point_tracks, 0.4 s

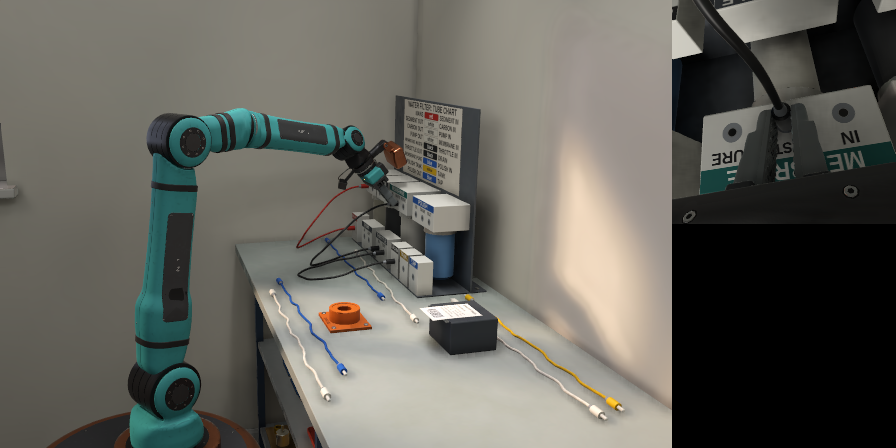R 164 -69 2078, 60 73 33, -27 -21 94, 13. Camera 623, 0 -97 -24
0: (366.7, 169.2, 2.038)
1: (392.3, 200.7, 2.062)
2: (388.5, 198.7, 2.094)

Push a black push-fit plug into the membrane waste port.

0: (366.8, 170.1, 2.038)
1: (393.8, 201.6, 2.055)
2: (388.2, 198.6, 2.101)
